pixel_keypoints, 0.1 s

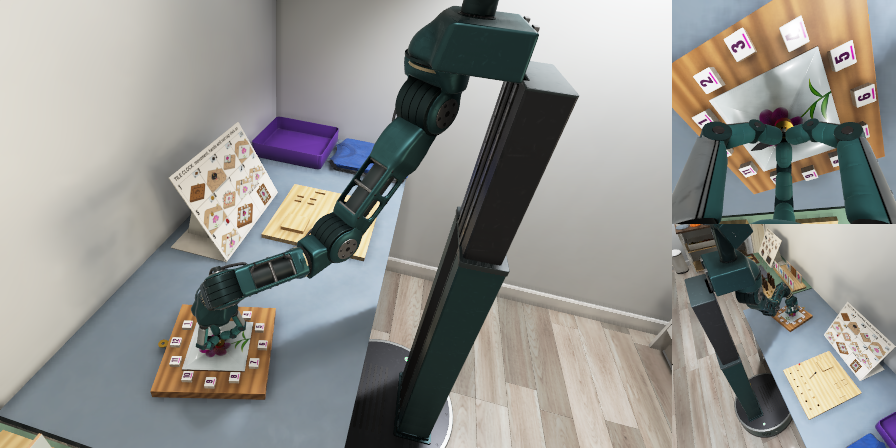R -277 270 946, -9 79 60, 60 53 -60, 7, tips 0 -12 136, 10 6 136, -11 6 137. Base. Camera 857, 9 -80 -60

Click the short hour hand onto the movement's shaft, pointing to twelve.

R378619501382664499384673504t500510492i486493489m516489485 B500500500
